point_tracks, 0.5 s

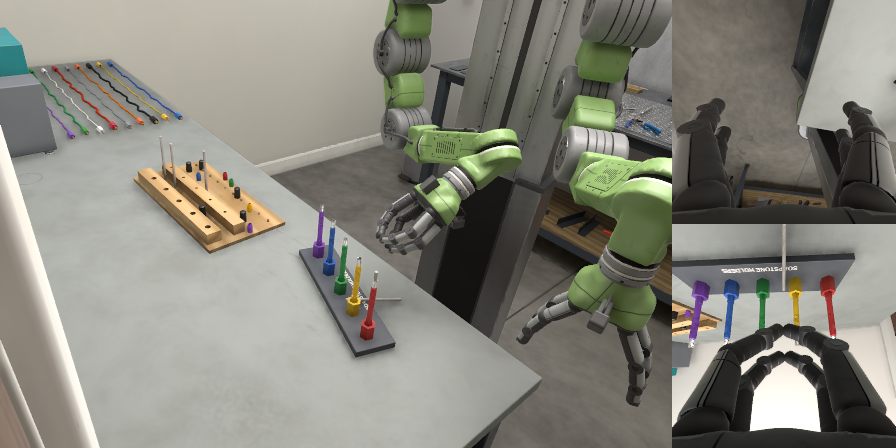R 99 30 912, -77 63 9, 36 53 -77, 0, tips 19 -7 147, 18 6 146, -18 7 147, -18 -7 147. L 339 184 677, -8 84 54, -76 -40 51, 126, tips 18 74 147, 18 -74 147, -18 -74 147, -18 74 147. Base. Camera 670, 8 -84 -54
0: (438.6, 198.0, 0.902)
1: (385.7, 236.1, 0.920)
2: (390.4, 242.1, 0.904)
3: (0.019, -0.007, 0.147)
4: (0.018, 0.006, 0.146)
5: (-0.018, 0.007, 0.147)
6: (-0.018, -0.007, 0.147)
10: (613.1, 290.2, 0.612)
11: (528.8, 329.0, 0.715)
12: (636.1, 386.6, 0.640)
13: (0.018, 0.074, 0.147)
14: (0.018, -0.074, 0.147)
15: (-0.018, -0.074, 0.147)
16: (-0.018, 0.074, 0.147)
base: (0.000, 0.000, 0.000)

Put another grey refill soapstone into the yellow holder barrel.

0: (433.3, 199.4, 0.898)
1: (385.4, 242.5, 0.928)
2: (390.1, 248.5, 0.912)
3: (0.019, -0.005, 0.146)
4: (0.018, 0.005, 0.146)
5: (-0.018, 0.006, 0.146)
6: (-0.018, -0.005, 0.146)
10: (613.1, 290.3, 0.612)
11: (528.9, 329.2, 0.715)
12: (636.2, 386.8, 0.640)
